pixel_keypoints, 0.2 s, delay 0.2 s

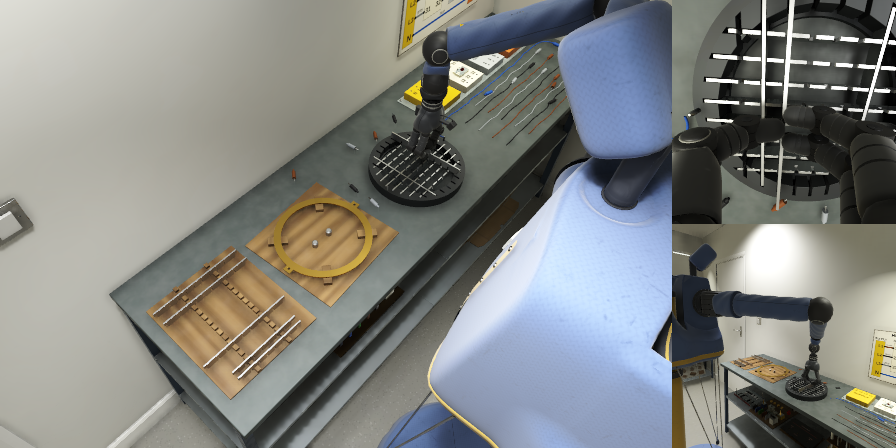R 281 -231 1666, 3 63 78, -68 58 -45, 0, tips 0 -11 159, 15 9 160, -15 9 160. Camera 1233, 0 -62 -79

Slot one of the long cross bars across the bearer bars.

R592346502589388502586393502t500508495i500496498m500494497
